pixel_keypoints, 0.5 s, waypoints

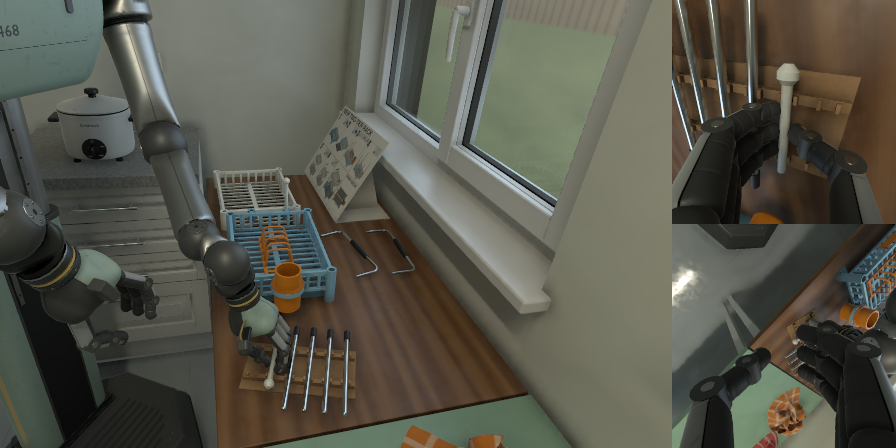R -299 139 631, 18 58 79, 32 -80 51, 25, tips 0 -23 145, 23 21 146, 0 20 146, -23 21 146. L -125 265 867, 27 85 46, -96 21 17, 5, tips 0 12 144, 23 -11 146, 0 -11 147, -23 -10 147. Base. Camera 689, 8 -87 -49

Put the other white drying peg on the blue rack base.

R238583500282667498302620502t500499500i500500500m500500500r500500500 L413606480431679479441677480t500493497i500504498m500504498r500506498 B500500500
